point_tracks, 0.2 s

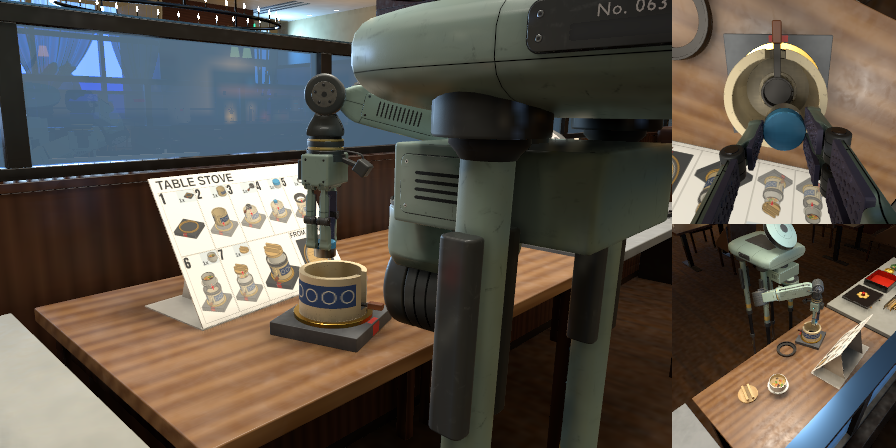R -20 21 978, -1 98 20, -43 18 -89, 37. Base. Camera 396, 0 -98 -21
0: (324.5, 167.8, 0.954)
1: (330.9, 231.8, 1.004)
2: (316.7, 238.1, 0.953)
base: (0.000, 0.000, 0.000)

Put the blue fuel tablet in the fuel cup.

0: (331.9, 184.6, 0.964)
1: (337.4, 247.5, 1.011)
2: (325.4, 253.8, 0.966)
